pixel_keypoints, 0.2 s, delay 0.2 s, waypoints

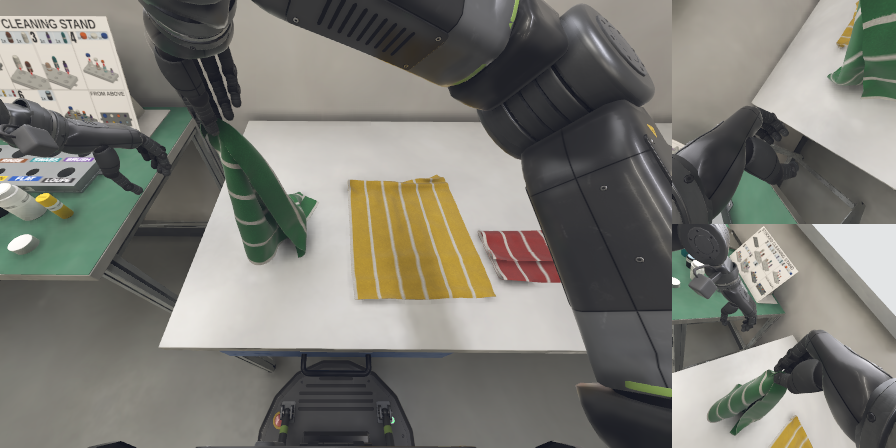R -166 -135 311, -8 50 86, -57 -74 37, 0, tips 15 38 126, 22 51 126, 3 51 126, -13 47 122, -28 49 110. L -366 -90 475, 0 58 82, -50 71 -50, 44, tips 15 -17 124, 21 -76 125, 4 -76 126, -12 -77 121, -28 -78 109. Base. Head 0 47. Camera 1296, 0 -59 -81

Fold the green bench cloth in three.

R320163502375352499368335504t501514495i499493497m501497499r500500500l500500500 L266347500299447497329414503t500500500i500500500l500501500 B500500500
